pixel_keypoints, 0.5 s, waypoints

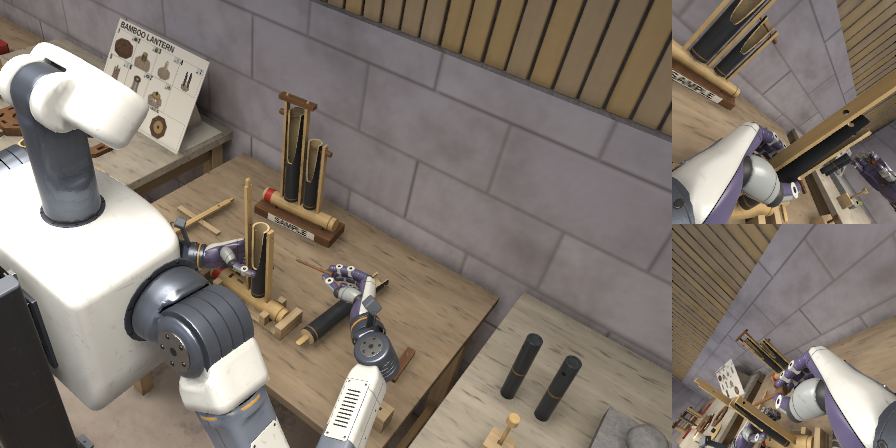R -10 104 1198, -77 -37 52, 64 -48 60, 7, tips 14 38 123, 19 60 127, 3 59 127, -12 70 122, -28 71 109. L -180 100 1378, 79 46 -41, -61 46 -64, 33, tips 16 -19 126, 20 -66 125, 3 -67 125, -12 -84 122, -27 -86 109. Base. Camera 1133, 10 -75 -65

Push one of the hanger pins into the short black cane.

R512605547468560539474553535t500508497i501491497m501490494l500500500 L387526500417568504429556497t501492499i500505499m500506499r500500500l500500500 B500500500
